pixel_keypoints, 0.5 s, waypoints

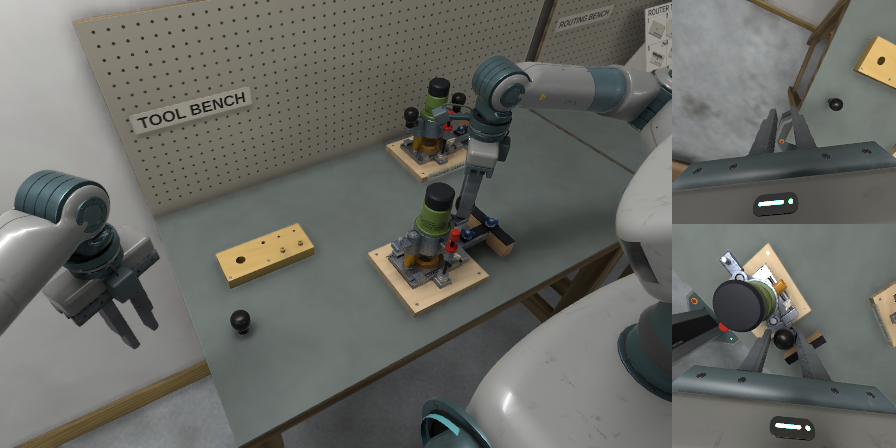R 262 -44 884, -1 70 71, 27 -69 68, 47. L -299 162 664, 0 70 71, 52 -61 60, 26. Base. Camera 761, 0 -70 -71

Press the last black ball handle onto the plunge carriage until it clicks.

R663345466 L354555629385599622354646604 B500500500
